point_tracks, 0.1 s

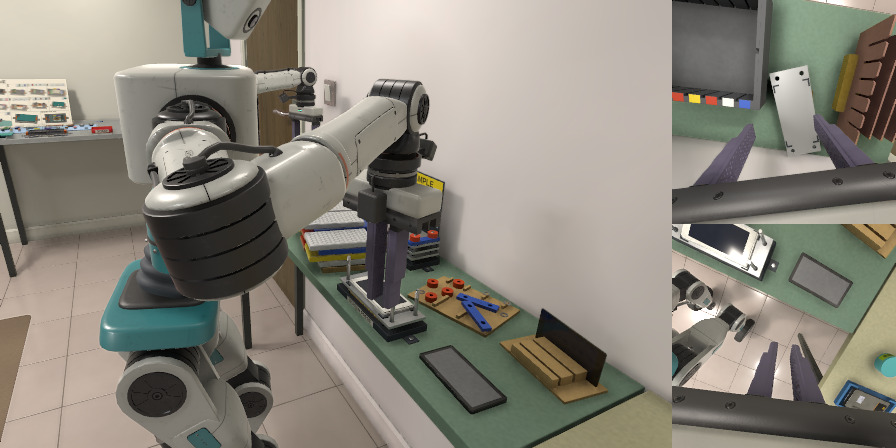R 67 99 631, -2 93 38, 67 29 -68, 20. L -107 -247 1569, -2 94 35, -68 -27 68, 89. Base. Camera 500, 2 -93 -37
0: (387.9, 213.6, 0.586)
1: (371.9, 287.3, 0.644)
2: (392.8, 298.5, 0.617)
10: (304.6, 118.3, 1.526)
11: (295.2, 150.5, 1.606)
12: (314.8, 155.6, 1.531)
base: (0.000, 0.000, 0.000)

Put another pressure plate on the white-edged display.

0: (388.0, 213.6, 0.586)
1: (371.9, 287.3, 0.644)
2: (392.7, 298.5, 0.617)
10: (303.7, 124.1, 1.558)
11: (293.8, 155.2, 1.638)
12: (314.4, 160.6, 1.568)
